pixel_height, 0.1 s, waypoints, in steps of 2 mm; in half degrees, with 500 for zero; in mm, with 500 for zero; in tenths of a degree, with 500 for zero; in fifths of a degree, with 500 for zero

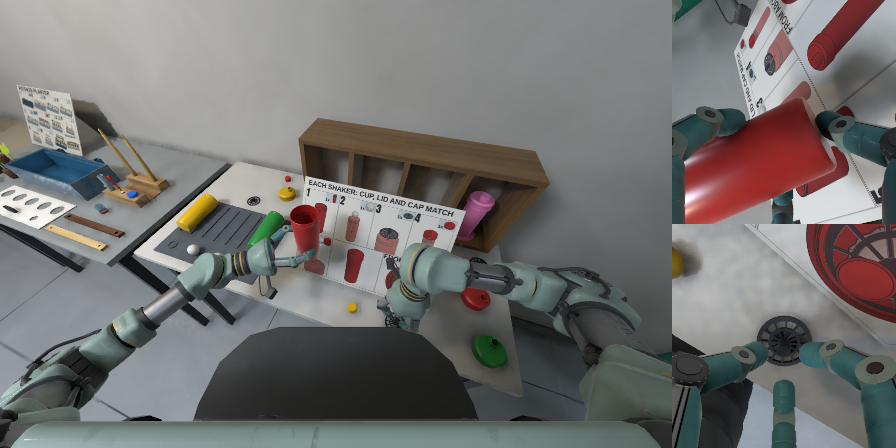R 162 591 211, 0 100 0, 98 0 -19, 28, tips 0 -22 147, 19 11 147, -19 11 147. L -73 480 347, 95 0 31, 0 100 0, 59, tips 0 34 146, 34 -21 146, -33 -21 146. Base. Head 0 48. Camera 1444, 0 75 67, 100 0 0

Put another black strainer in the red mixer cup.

R396318414500500501501t500500500i501500499m500500500 L307246482499501501485t500489497i466509486m533510486 B500499500 E501500
